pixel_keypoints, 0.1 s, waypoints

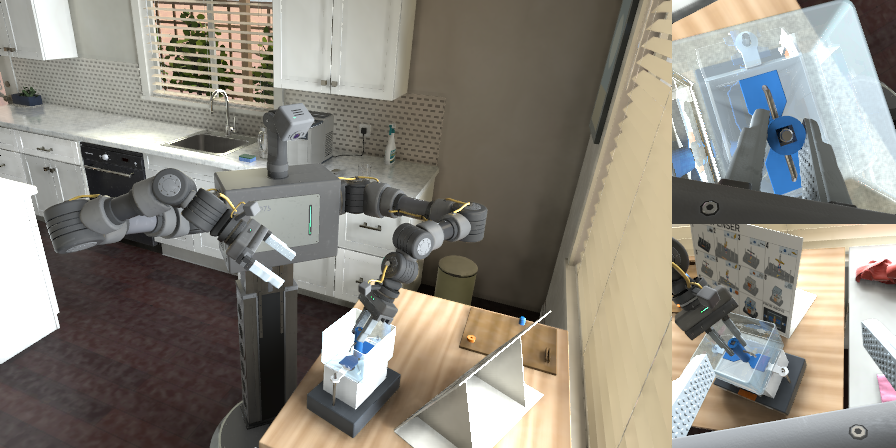R -115 95 1036, 79 60 16, -13 41 -90, 110. L 61 291 1252, -49 85 18, -40 -40 83, 23. Base. Camera 1016, 4 -91 -42

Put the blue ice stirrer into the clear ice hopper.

R402515501453542500440586500 L545610503519660500525672505 B500500500
